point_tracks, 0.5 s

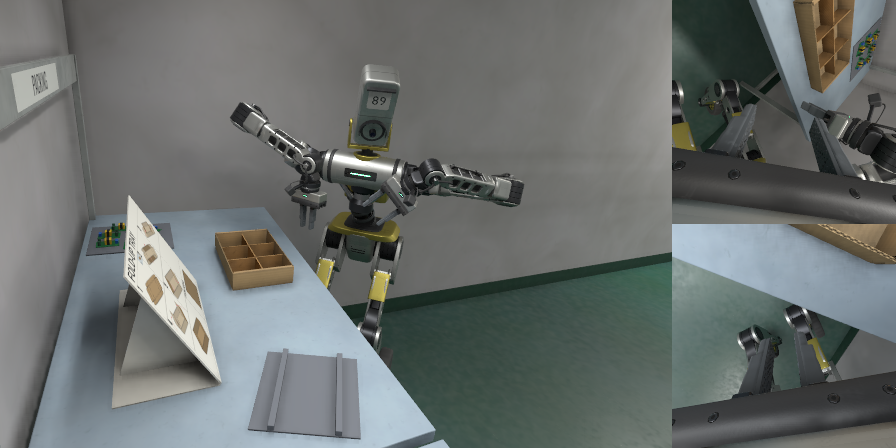R -98 1 1398, -9 93 36, -84 -27 46, 24. L 113 -34 1239, -74 52 43, -61 -79 -8, 60. Base. Camera 615, 9 -93 -36
0: (308.6, 189.3, 1.355)
1: (311.4, 225.0, 1.388)
2: (300.9, 221.5, 1.409)
10: (405.2, 189.2, 1.188)
11: (364.8, 200.9, 1.236)
12: (380.8, 222.0, 1.242)
base: (0.000, 0.000, 0.000)

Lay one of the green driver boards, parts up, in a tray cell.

0: (308.4, 189.7, 1.353)
1: (311.2, 225.4, 1.387)
2: (300.7, 221.9, 1.407)
10: (404.6, 189.4, 1.187)
11: (364.2, 201.1, 1.235)
12: (380.2, 222.2, 1.242)
base: (0.095, -0.009, -0.200)
